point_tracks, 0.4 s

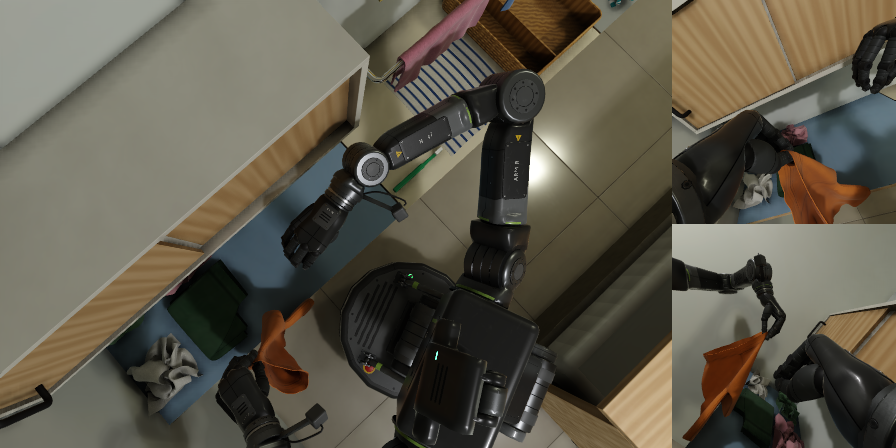R -61 73 848, -39 60 70, -47 52 -71, 0, tips 14 39 124, 21 48 125, 4 50 125, -13 51 122, -28 53 109. L -154 255 825, -3 -23 97, 73 66 18, 0, tips 16 -42 125, 21 -53 126, 4 -46 125, -12 -47 122, -28 -49 110. Base. Camera 1179, 0 -12 -99
0: (327.2, 223.9, 0.764)
1: (306.3, 258.1, 0.855)
2: (300.9, 264.1, 0.841)
3: (0.014, 0.039, 0.124)
4: (0.021, 0.048, 0.125)
5: (0.004, 0.050, 0.125)
6: (-0.013, 0.051, 0.122)
7: (-0.028, 0.053, 0.109)
10: (241.5, 398.4, 0.708)
11: (257.0, 361.9, 0.827)
12: (248.9, 355.4, 0.823)
13: (0.016, -0.042, 0.125)
14: (0.021, -0.053, 0.126)
15: (0.004, -0.046, 0.125)
16: (-0.012, -0.047, 0.122)
17: (-0.028, -0.049, 0.110)
base: (0.000, 0.000, 0.000)

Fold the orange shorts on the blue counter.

0: (327.2, 223.9, 0.764)
1: (306.3, 258.0, 0.855)
2: (300.8, 264.2, 0.841)
3: (0.015, 0.044, 0.122)
4: (0.022, 0.049, 0.125)
10: (241.4, 398.5, 0.708)
11: (256.9, 362.0, 0.827)
12: (248.8, 355.5, 0.823)
13: (0.019, -0.074, 0.108)
14: (0.019, -0.032, 0.117)
15: (0.005, -0.038, 0.121)
